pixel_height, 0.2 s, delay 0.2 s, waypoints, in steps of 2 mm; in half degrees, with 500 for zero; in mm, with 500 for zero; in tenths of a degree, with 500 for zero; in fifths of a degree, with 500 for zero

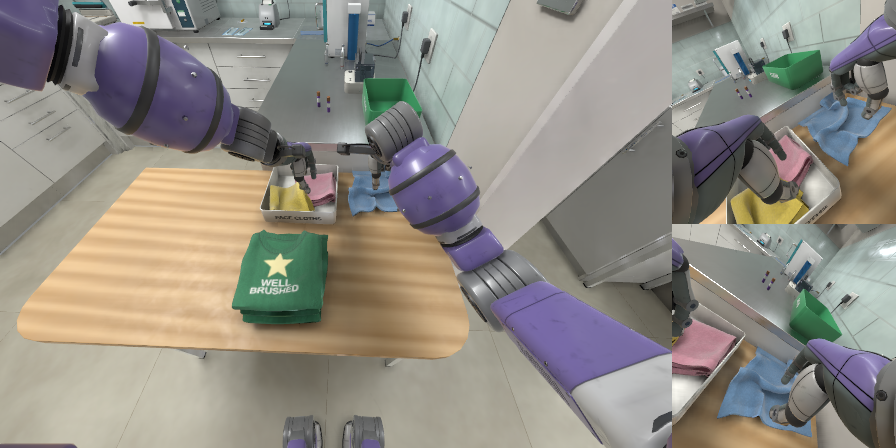R 103 378 450, 6 100 5, 15 -6 99, 21, tips 15 22 125, 15 72 126, 7 44 74, -10 40 66. L -65 380 438, 22 98 0, -23 5 -97, 21, tips 15 -21 124, 15 -72 125, 7 -44 74, -10 -40 66. Base. Head 0 52. Camera 1311, 0 78 62, 100 0 0

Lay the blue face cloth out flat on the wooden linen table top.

R375177467500500500499t500501500i500498500m500500500r500500500 L310180466501500500499t500500500i500500500m500500500r500500499 B500498500
